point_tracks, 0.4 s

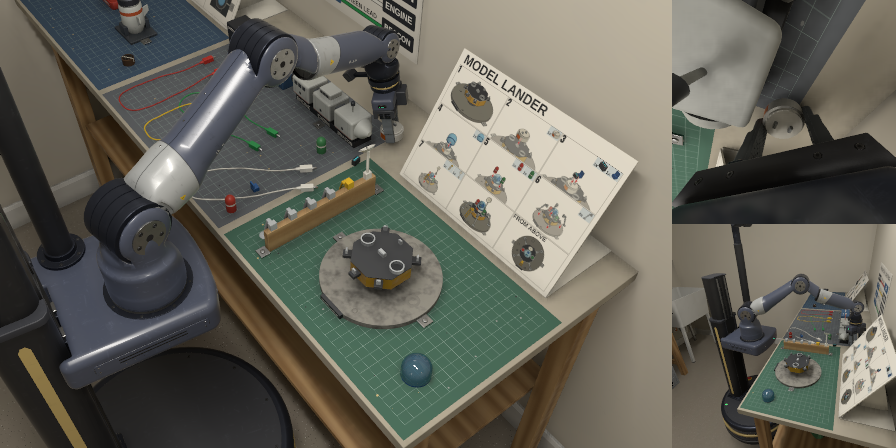R 128 -217 1653, 18 69 70, 19 -72 66, 53. Base. Camera 1096, -1 -68 -74
0: (384.2, 84.8, 1.569)
1: (388.8, 138.4, 1.629)
2: (393.2, 118.2, 1.677)
base: (0.000, 0.000, 0.000)

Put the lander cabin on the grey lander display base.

0: (384.2, 71.6, 1.480)
1: (389.4, 127.3, 1.543)
2: (393.4, 109.0, 1.585)
